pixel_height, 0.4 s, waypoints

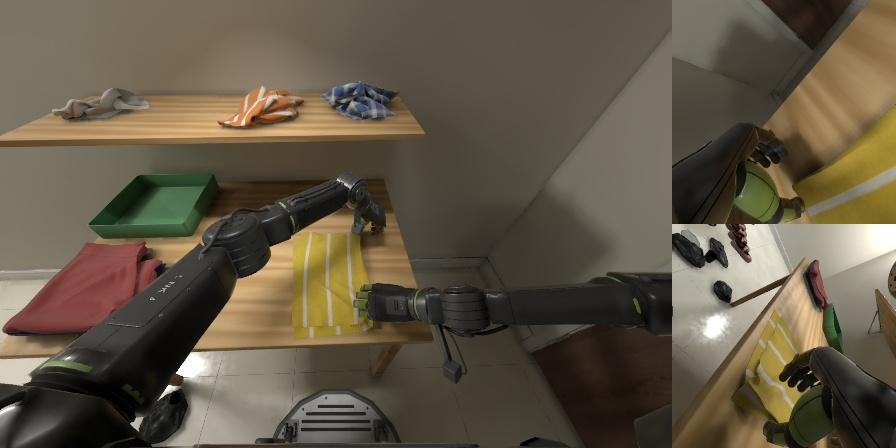R 100 542 234, -4 89 45, -100 -4 0, 52, tips 15 13 124, 21 80 126, 4 81 125, -13 81 122, -27 83 110. L 93 545 497, -23 93 27, -97 -22 -9, 52, tips 15 -13 125, 21 -81 126, 4 -80 125, -13 -81 121, -28 -83 109. Base. Head 0 46. Camera 604, 0 72 69, 100 0 0

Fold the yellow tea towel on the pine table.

R379300091494516497501t500499501i500500500m500500500r500500500l500500500 L364224091496484492501t500500500i500500500m500500500r500500500l500500500 B500500500
